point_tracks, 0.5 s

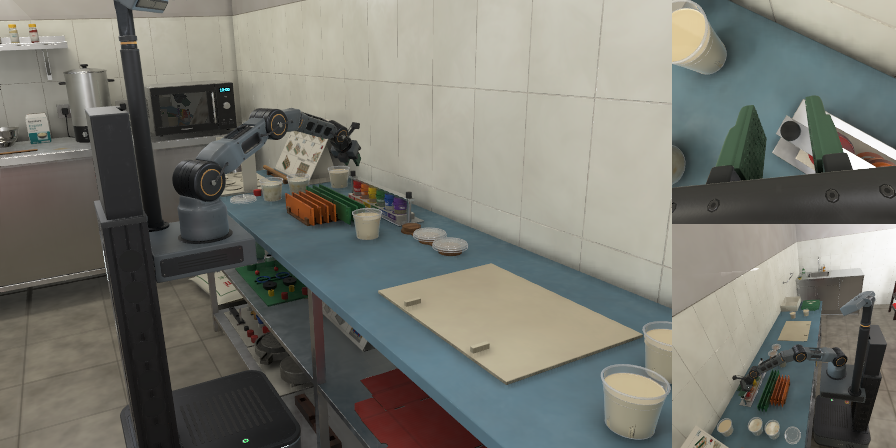R 64 -247 2256, 35 45 82, 89 10 -44, 36. Base. Camera 1390, -4 -95 -30
0: (340.9, 141.9, 2.158)
1: (345.1, 158.9, 2.269)
2: (358.1, 159.7, 2.244)
base: (0.000, 0.000, 0.000)

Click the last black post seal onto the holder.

0: (326.7, 129.8, 2.081)
1: (327.8, 147.9, 2.199)
2: (349.2, 149.0, 2.159)
